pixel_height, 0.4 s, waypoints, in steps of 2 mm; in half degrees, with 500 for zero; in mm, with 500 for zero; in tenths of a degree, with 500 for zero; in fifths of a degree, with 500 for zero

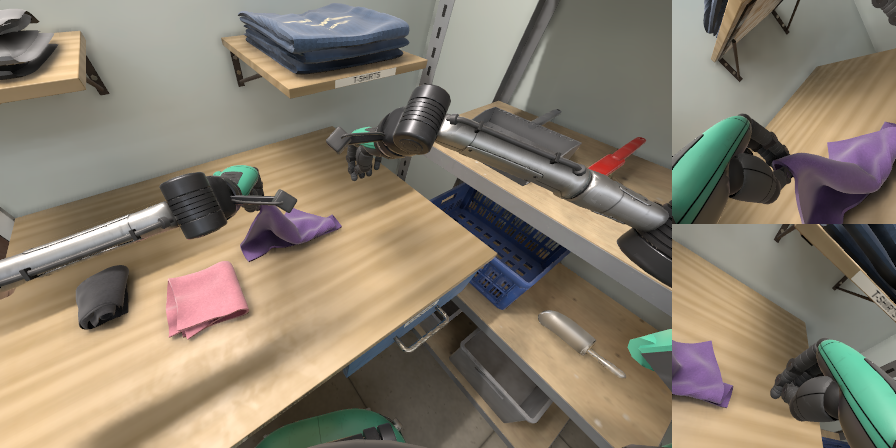R 52 323 429, -5 99 14, -32 -15 94, 0, tips 14 60 116, 22 47 122, 3 51 123, -12 51 122, -28 52 109. L -154 365 381, -1 95 31, 4 31 -95, 0, tips 14 -47 121, 19 -61 126, 4 -55 125, -13 -51 122, -28 -53 110. Base. Head -12 42. Camera 1320, 2 74 67, 100 -2 0

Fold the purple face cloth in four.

R362199482493500497500t501491506i500502500m501500501r500500500l500501500 L261228461500500500500t505477488i500522491m501508497 B500500500 E499500
